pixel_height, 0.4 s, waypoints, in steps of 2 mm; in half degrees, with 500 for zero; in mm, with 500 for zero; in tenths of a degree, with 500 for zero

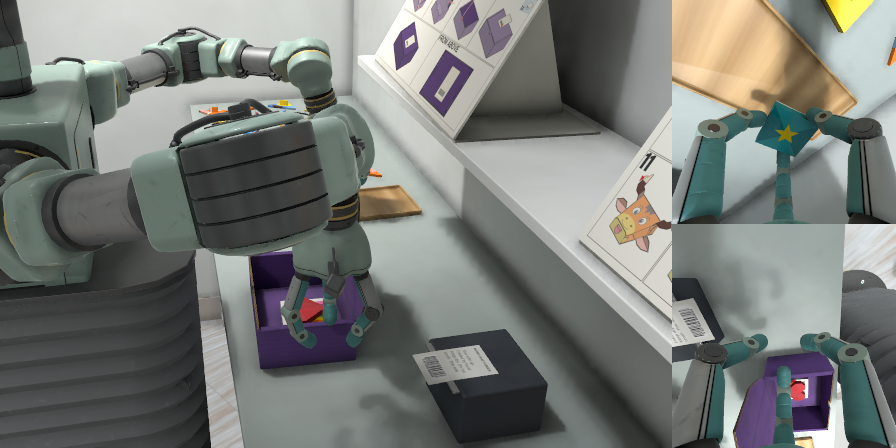R -3 507 736, 0 100 0, -89 0 46, 44, tips 0 -30 147, 26 15 147, -26 15 147. L 20 545 1313, 28 96 6, 10 -9 99, 55, tips 0 37 146, 26 -15 145, -33 -20 147. Base. Camera 1386, 0 44 90, 100 -1 0

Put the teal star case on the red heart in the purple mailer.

R330327440500500500501t500500500i500501500m500500500 L287187435496511528486t500489497i494503498m511512496 B500500500
